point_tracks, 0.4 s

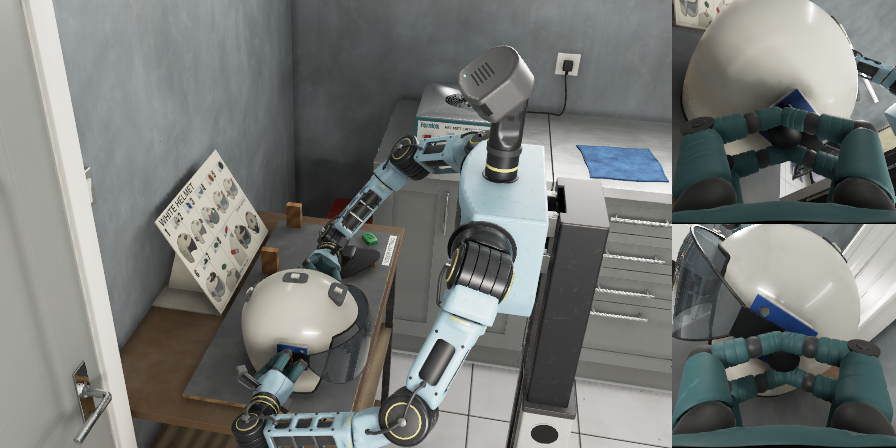R -51 154 1768, -20 51 -84, -81 -57 -15, 0, tips 19 -5 108, 19 2 107, -19 5 108, -19 -3 107. L -107 285 1552, 22 -50 84, 63 -58 -51, 0, tips 19 3 108, 19 -7 109, -19 -1 107, -19 6 108. Base. Camera 1189, 1 -85 -52
0: (324.6, 259.3, 1.868)
1: (317.3, 288.8, 1.769)
2: (310.6, 284.2, 1.766)
3: (0.019, -0.005, 0.108)
4: (0.019, 0.002, 0.107)
5: (-0.019, 0.005, 0.108)
6: (-0.019, -0.003, 0.107)
10: (267.8, 396.5, 1.452)
11: (287.5, 354.7, 1.547)
12: (281.9, 359.3, 1.558)
13: (0.019, 0.003, 0.108)
14: (0.019, -0.007, 0.109)
15: (-0.019, -0.001, 0.107)
16: (-0.019, 0.006, 0.108)
base: (0.000, 0.000, 0.000)

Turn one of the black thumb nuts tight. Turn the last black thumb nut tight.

0: (324.7, 259.3, 1.868)
1: (317.3, 288.8, 1.769)
2: (310.7, 284.1, 1.766)
3: (0.019, -0.010, 0.108)
4: (0.019, 0.007, 0.107)
5: (-0.019, 0.009, 0.108)
6: (-0.019, -0.008, 0.107)
10: (267.8, 396.5, 1.452)
11: (290.5, 352.0, 1.541)
12: (279.0, 361.8, 1.563)
13: (0.019, 0.020, 0.109)
14: (0.019, -0.020, 0.109)
15: (-0.019, -0.020, 0.109)
16: (-0.019, 0.020, 0.109)
base: (0.000, 0.000, 0.001)
